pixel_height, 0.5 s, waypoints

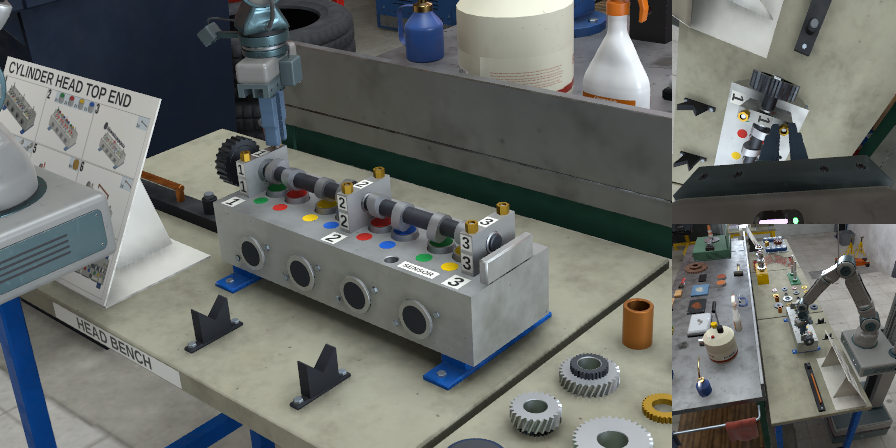R -134 523 1419, 0 100 0, 33 0 94, 12. Base. Camera 712, -4 43 90, 100 9 0

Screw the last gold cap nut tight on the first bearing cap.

R274133190500630500496 B500500500
